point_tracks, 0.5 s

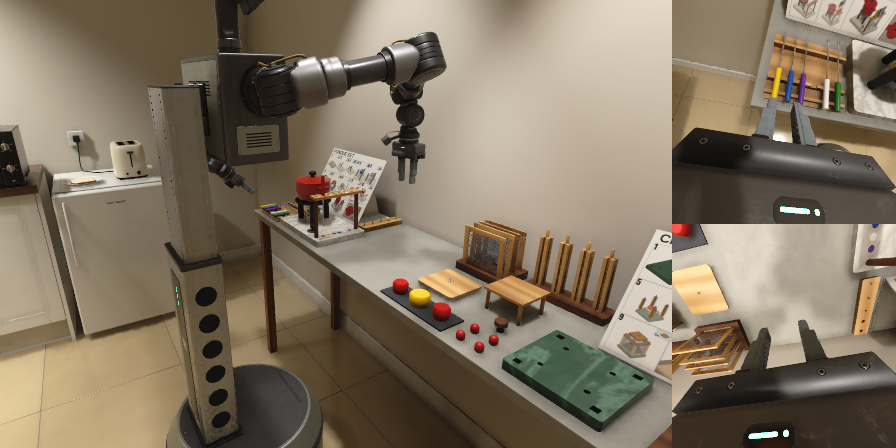R 238 -152 1372, 1 94 33, -57 -27 78, 40. L -387 -153 1844, 63 52 58, 52 28 -81, 21. Base. Camera 587, 0 -94 -33
0: (407.7, 141.7, 1.333)
1: (412.3, 179.3, 1.349)
2: (399.7, 176.1, 1.396)
10: (228.7, 173.5, 1.774)
11: (251.0, 190.1, 1.828)
12: (247.8, 188.2, 1.861)
base: (0.000, 0.000, 0.000)

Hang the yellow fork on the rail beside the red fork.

0: (407.7, 141.8, 1.334)
1: (412.3, 179.4, 1.350)
2: (399.7, 176.2, 1.397)
10: (238.3, 186.5, 1.829)
11: (261.0, 200.2, 1.883)
12: (257.8, 198.2, 1.916)
